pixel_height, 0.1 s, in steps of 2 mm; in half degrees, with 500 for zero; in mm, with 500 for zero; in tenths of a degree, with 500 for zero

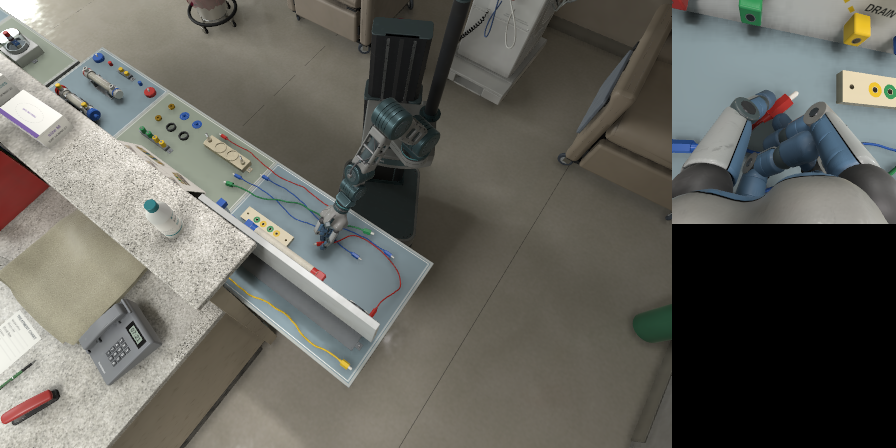R -94 1394 569, -46 78 -42, -34 28 90, 3, tips 0 -27 167, -17 0 124, 0 -5 144, 23 0 95. Base. Camera 2247, -3 91 41, 100 3 0

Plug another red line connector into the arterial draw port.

R325244427504482501497t500515496i496500496m500485485r501500504 B500500500
